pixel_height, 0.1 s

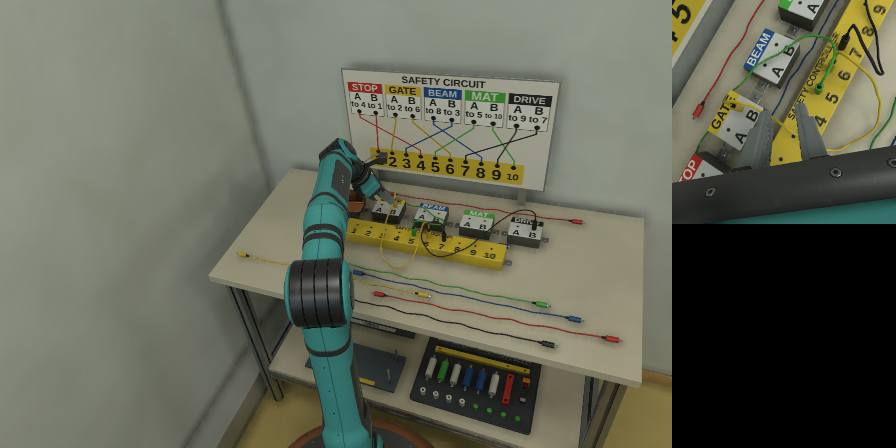R 20 981 1220, 56 81 17, 29 1 -96, 24. Base. Camera 1150, -9 66 75, 99 14 0

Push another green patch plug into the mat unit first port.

R371183170492525543500 B500500500
